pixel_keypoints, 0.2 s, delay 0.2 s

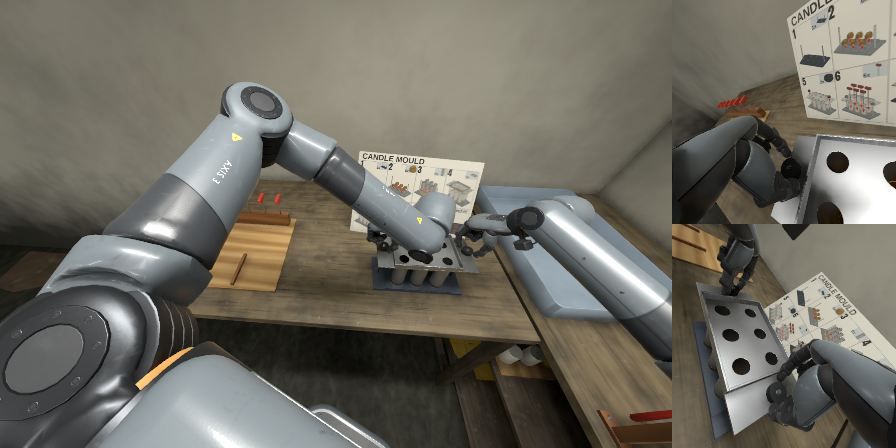R 376 66 632, 1 72 69, -52 -59 62, 18, tips 17 23 123, 26 70 125, 6 44 74, -13 40 66. L 135 58 641, 0 71 70, 68 51 -52, 18, tips 17 -22 123, 26 -70 125, 6 -44 73, -13 -40 65. Base. Head 27 45. Camera 647, 0 -71 -70

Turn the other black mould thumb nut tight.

R651486496639541493624525501t500500500i500500500m500500501r500500501 L553482498551534498541523498t499501500i500500500m500500501r500500500 B500500500
